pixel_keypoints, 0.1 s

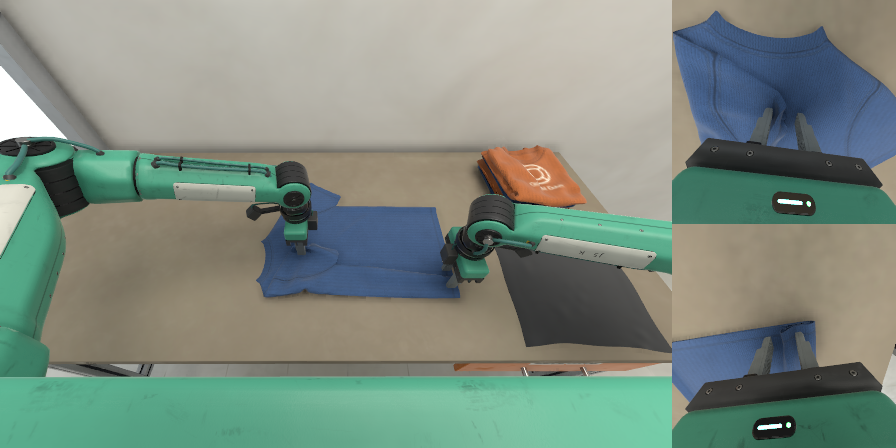R 269 121 640, -1 61 79, 0 79 -61, 34. L -88 51 698, 0 62 79, 0 -79 62, 34. Base. Head 0 52. Camera 1407, 0 -61 -79

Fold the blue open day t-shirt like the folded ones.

R632531499609558499615588499 L460479499466512499464538499 B500500500
